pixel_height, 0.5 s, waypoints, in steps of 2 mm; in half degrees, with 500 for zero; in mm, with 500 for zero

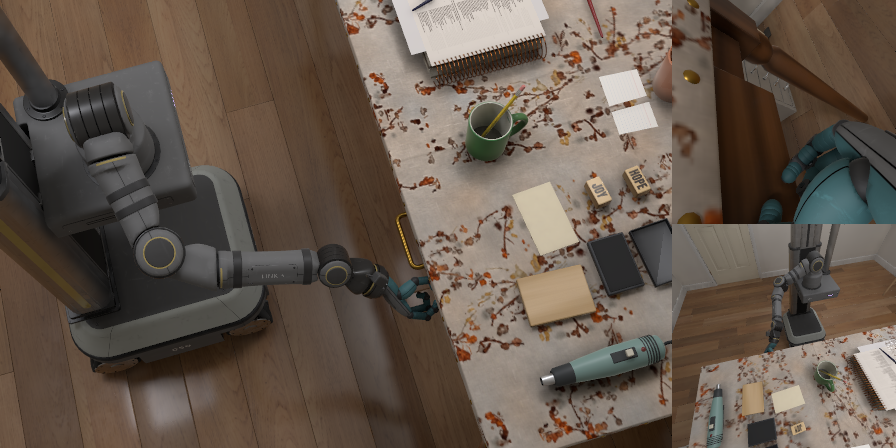R 128 1712 503, 96 10 28, 13 71 -70, 11, tips 16 23 90, 14 56 92, 5 37 62. Camera 2372, -4 94 35, 100 4 0

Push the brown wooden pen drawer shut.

R461286330501500497502t499498501i501500500m500500500
